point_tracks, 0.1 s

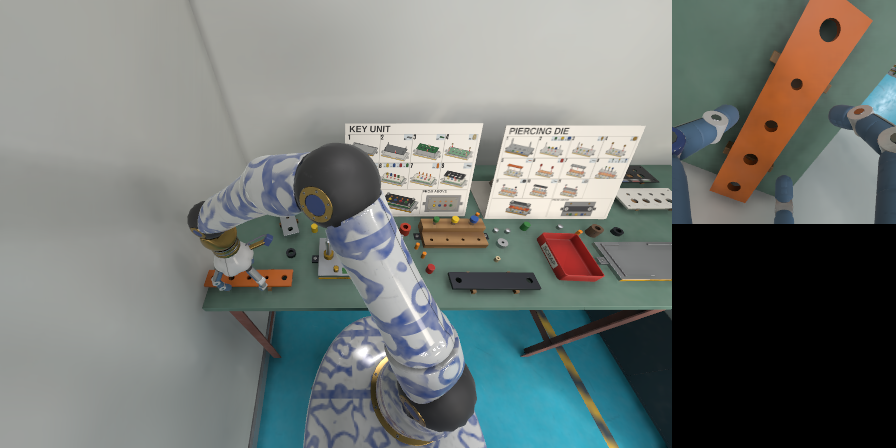R -244 145 694, 1 61 79, 0 79 -61, 87, tips 0 -52 146, 45 26 147, -45 26 147. Base. Camera 687, 0 -61 -79
0: (230.9, 253.5, 0.599)
1: (249.6, 259.1, 0.727)
2: (241.2, 295.3, 0.661)
3: (0.000, -0.052, 0.146)
4: (0.045, 0.026, 0.147)
5: (-0.045, 0.026, 0.147)
base: (0.000, 0.000, 0.000)

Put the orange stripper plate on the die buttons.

0: (231.8, 257.0, 0.611)
1: (250.1, 261.7, 0.739)
2: (241.9, 297.8, 0.673)
